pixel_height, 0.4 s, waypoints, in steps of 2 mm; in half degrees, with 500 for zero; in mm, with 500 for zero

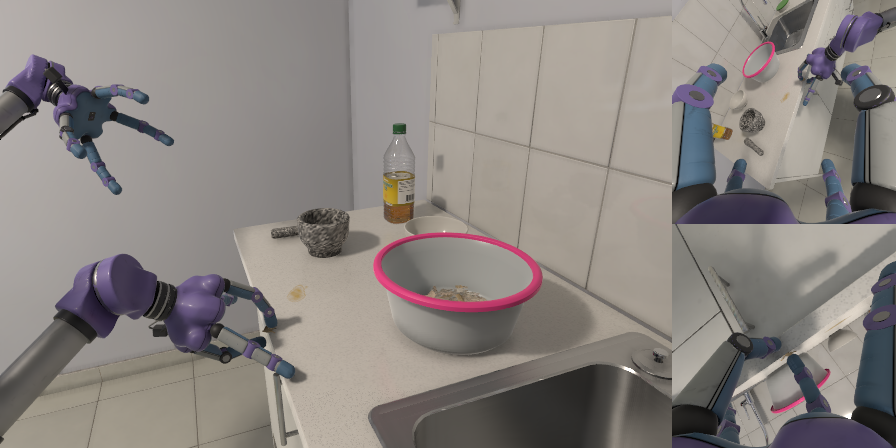R -153 474 687, 72 58 37, 49 -81 33, 20, tips 0 -19 179, 144 0 160, 0 20 179, -144 0 160. L -442 171 928, 77 50 -40, -41 -10 -91, 195, tips 0 110 179, 110 0 179, 0 -110 179, -110 0 179. Camera 1386, -1 37 93, 100 4 0

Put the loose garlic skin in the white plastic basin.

R260331456500500500496t500503500i503500497m500498499r497500497 L126144607
